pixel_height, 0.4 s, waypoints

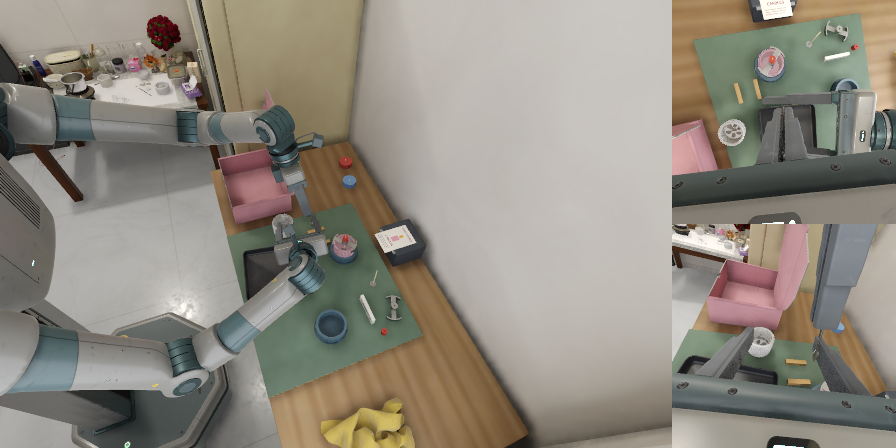R -63 810 604, -14 45 88, 96 -14 23, 91. L -36 738 599, 27 95 -13, 28 -21 -94, 3. Base. Camera 989, 5 80 60, 100 -6 0

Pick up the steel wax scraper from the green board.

R282225105509510516499 L306208254500498498497 B500500500
